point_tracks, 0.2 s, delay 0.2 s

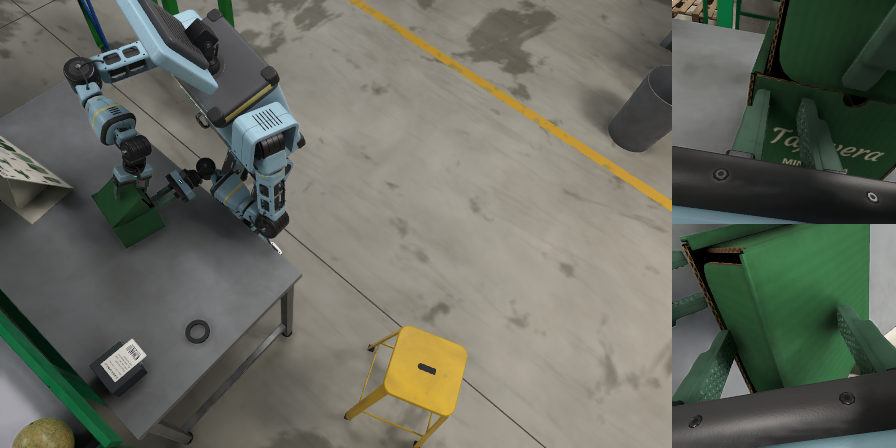R -704 -109 1647, -37 62 69, -69 32 -65, 85. L -633 -78 1700, -78 59 -22, -63 -71 32, 24. Base. Camera 1647, 9 -46 -88
0: (132.7, 166.9, 1.564)
1: (144.3, 187.2, 1.681)
2: (114.8, 195.6, 1.613)
10: (185.1, 181.7, 1.727)
11: (153.2, 196.5, 1.707)
12: (159.5, 205.2, 1.693)
base: (0.000, 0.000, 0.000)

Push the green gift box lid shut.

0: (139.3, 163.5, 1.572)
1: (151.3, 183.5, 1.690)
2: (122.2, 192.1, 1.624)
10: (185.0, 181.7, 1.727)
11: (153.1, 196.5, 1.707)
12: (159.4, 205.2, 1.693)
